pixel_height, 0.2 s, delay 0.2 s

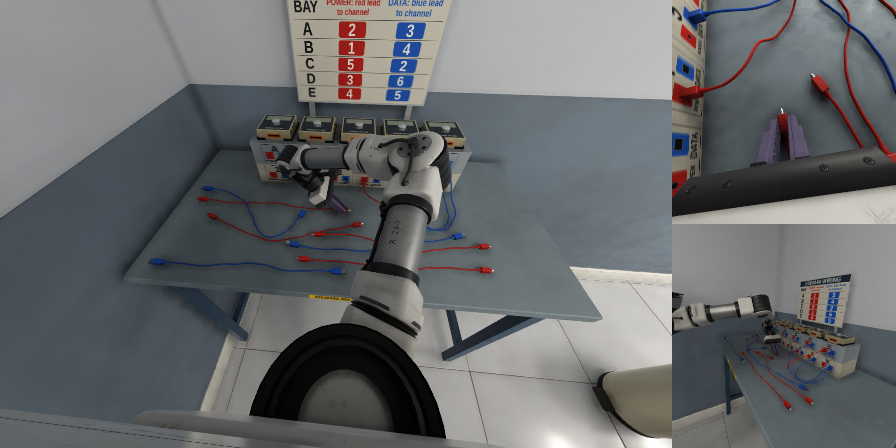R 20 528 515, 64 76 -6, -10 0 -100, 12. Base. Head 5 50. Camera 544, 0 76 64, 100 0 0

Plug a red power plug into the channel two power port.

R341205024500498500488 B500500500
